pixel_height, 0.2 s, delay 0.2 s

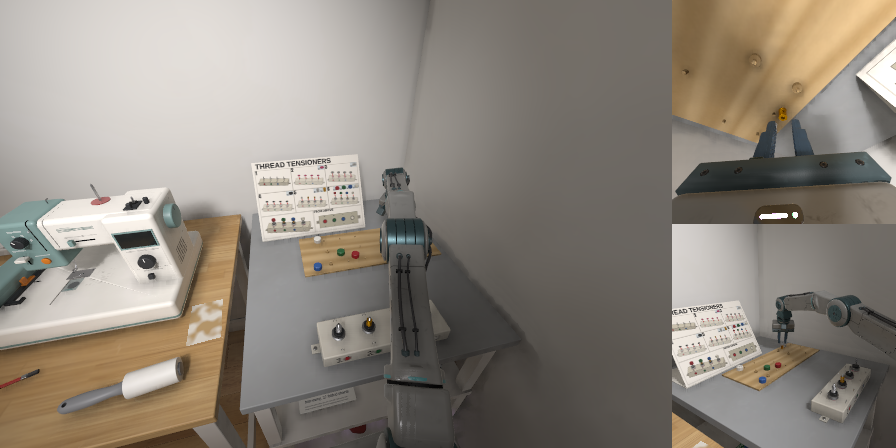R 237 577 850, 19 94 28, -80 -1 60, 22. Base. Camera 633, 0 57 82, 100 0 0

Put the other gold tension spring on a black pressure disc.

R394225030 B500500500
